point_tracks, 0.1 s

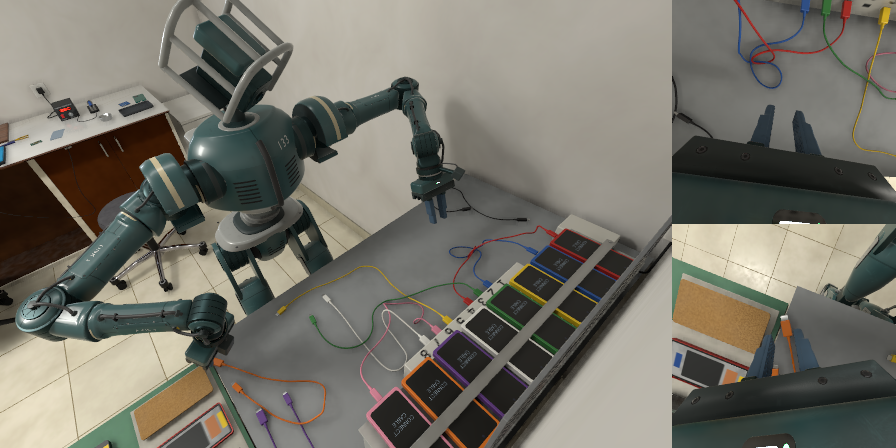R -282 300 774, -22 64 73, 31 -67 68, 28. L 288 -21 950, 27 88 39, -86 41 -31, 27. Base. Camera 766, -10 -74 -66
0: (209.6, 332.1, 0.686)
1: (206.5, 363.1, 0.758)
2: (218.1, 343.7, 0.791)
10: (430.0, 175.8, 0.903)
11: (430.6, 218.8, 0.942)
12: (443.3, 212.2, 0.957)
base: (0.000, 0.000, 0.000)

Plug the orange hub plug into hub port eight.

0: (210.4, 332.3, 0.689)
1: (207.0, 363.3, 0.760)
2: (218.7, 343.9, 0.793)
10: (430.0, 175.8, 0.903)
11: (430.6, 218.8, 0.943)
12: (443.3, 212.2, 0.957)
